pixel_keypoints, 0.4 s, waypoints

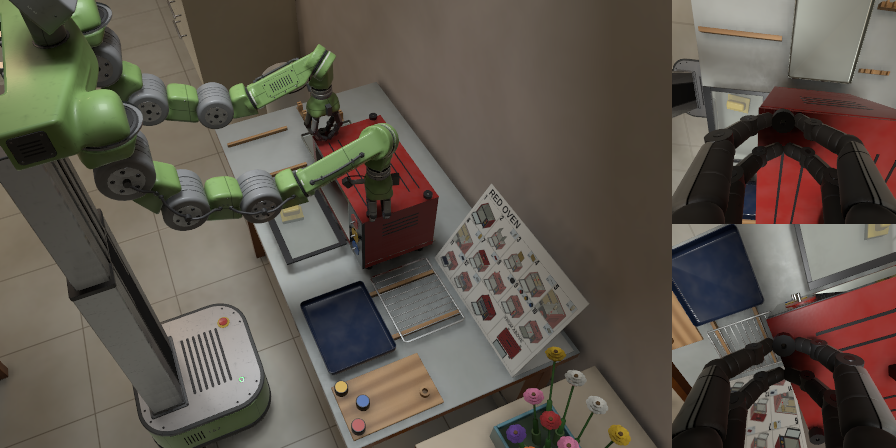R 111 -32 1558, 5 64 77, -9 -76 64, 19, tips 18 -17 146, 18 18 146, -18 6 142, -18 -6 142. L -34 -272 1765, 4 64 77, 89 -37 26, 20, tips 18 17 147, 18 -19 147, -18 -8 143, -18 8 144. Base. Camera 1442, -5 -64 -77

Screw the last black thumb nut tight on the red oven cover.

R538440494535491499542483489t501513495i500487495m500497499r500503499 L480317500486366495479362505t500496498i501508497m500496501r500504501 B500500500
